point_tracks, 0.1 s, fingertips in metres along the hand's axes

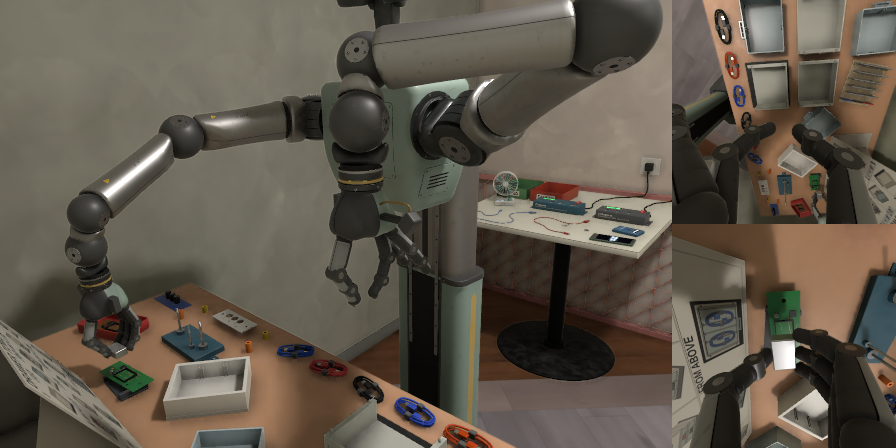R -478 264 1057, 8 93 36, 57 -34 75, 22, tips 0 -20 145, 23 18 146, 0 19 146, -23 19 146. L 40 93 686, 5 95 29, -79 21 -57, 18, tips 0 18 145, 23 -103 129, 0 -17 147, -23 -103 129. Base. Camera 645, -5 -95 -30
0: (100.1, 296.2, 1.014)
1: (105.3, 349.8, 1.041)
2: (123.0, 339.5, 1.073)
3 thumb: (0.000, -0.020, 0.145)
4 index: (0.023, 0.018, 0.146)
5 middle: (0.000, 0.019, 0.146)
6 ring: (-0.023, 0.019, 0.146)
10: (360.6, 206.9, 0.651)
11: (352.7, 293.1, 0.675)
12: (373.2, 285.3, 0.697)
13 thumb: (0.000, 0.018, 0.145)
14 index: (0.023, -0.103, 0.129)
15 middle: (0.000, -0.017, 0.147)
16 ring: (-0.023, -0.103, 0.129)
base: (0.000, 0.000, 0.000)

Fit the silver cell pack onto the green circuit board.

0: (104.7, 304.7, 1.024)
1: (112.9, 356.0, 1.056)
2: (124.3, 349.3, 1.076)
3 thumb: (0.000, -0.001, 0.136)
4 index: (0.023, 0.007, 0.141)
5 middle: (0.000, 0.009, 0.143)
6 ring: (-0.023, 0.009, 0.142)
10: (360.4, 207.5, 0.650)
11: (352.5, 293.9, 0.674)
12: (373.2, 285.9, 0.696)
13 thumb: (0.000, 0.019, 0.144)
14 index: (0.023, -0.102, 0.128)
15 middle: (0.000, -0.018, 0.146)
16 ring: (-0.023, -0.102, 0.128)
